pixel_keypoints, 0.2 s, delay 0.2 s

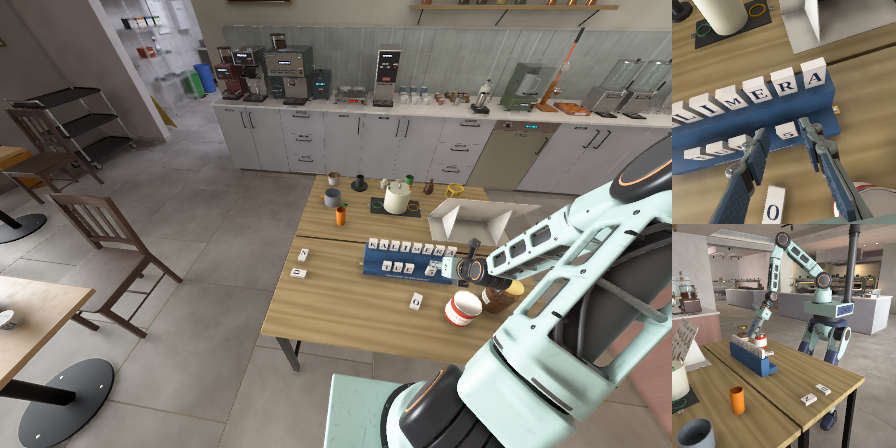R 380 149 809, 5 11 99, 99 13 -7, 42. Base. Camera 822, 0 -70 -71

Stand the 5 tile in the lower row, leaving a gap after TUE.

R627555431598549442621554441 B500500500
